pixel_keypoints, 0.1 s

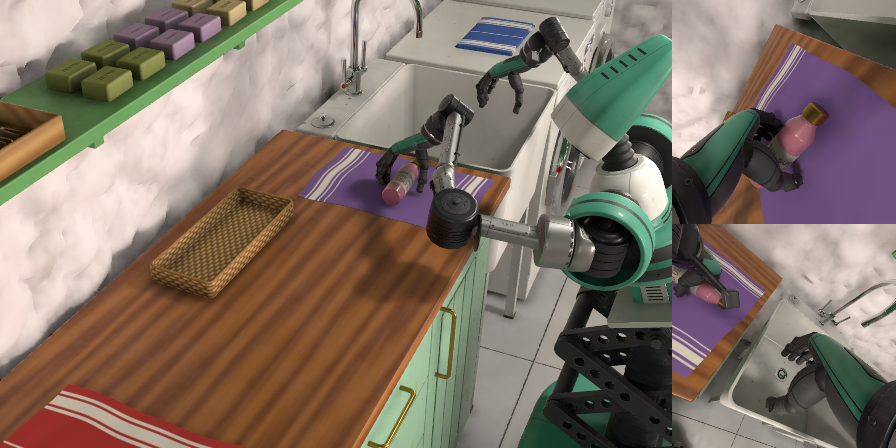R 402 -292 2165, -1 84 54, -89 -25 37, 70, tips 15 5 124, 21 89 126, 4 89 125, -12 90 122, -27 89 109. L 158 -97 2085, -13 95 29, 88 24 -40, 70, tips 15 -4 124, 21 -89 125, 4 -90 125, -13 -90 121, -28 -92 108. Base. Camera 1070, 0 -84 -54

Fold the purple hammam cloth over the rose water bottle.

R667253500680328499643316501t500500501i500500500m500500500r500500500l499502499 L573362499585443498547428500t500500500i500500500m500500500r500501500l500500500 B500500500
